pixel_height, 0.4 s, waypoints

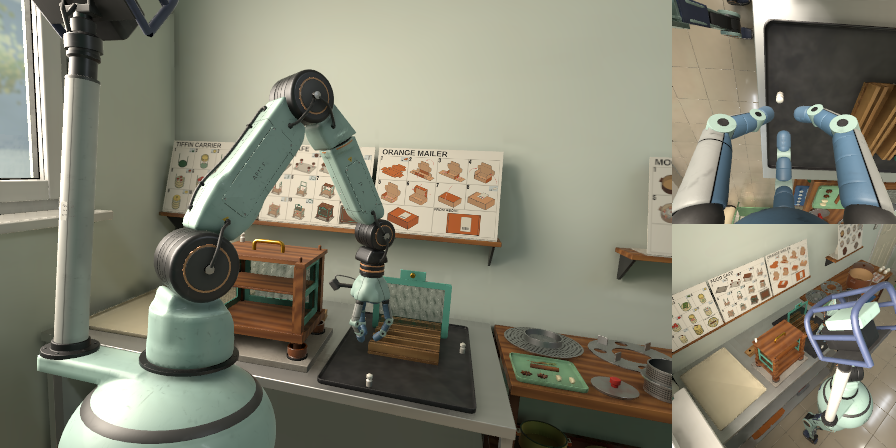R 97 399 947, -1 100 0, 68 1 73, 28, tips 0 -22 147, 19 11 147, -19 11 146. Base. Camera 533, 1 14 99, 100 -5 0

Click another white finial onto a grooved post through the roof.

R370364058500505499501t500500500i500500500m500500500 B500500500
